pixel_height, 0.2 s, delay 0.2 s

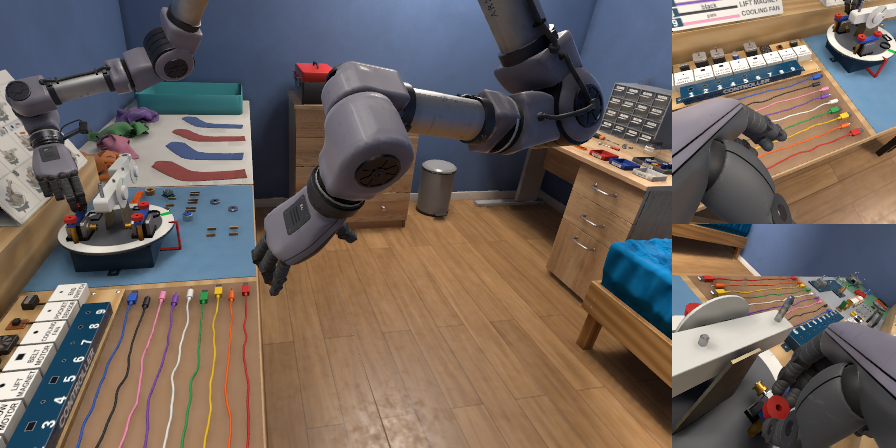R -568 426 860, 12 99 -2, 56 -8 -83, 20, tips 16 29 125, 22 65 125, 5 63 125, -11 40 66, -27 38 60. L -22 299 496, 22 81 54, 94 -32 9, 96, tips 15 12 123, 26 -105 124, 5 -106 125, -16 -106 122, -40 -102 103. Base. Camera 568, 2 46 89, 100 -5 0

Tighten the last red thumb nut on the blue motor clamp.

R079203141510584501483t501520494i499492498m500491496r500500497l500500497 L309247269500500500500 B500500500
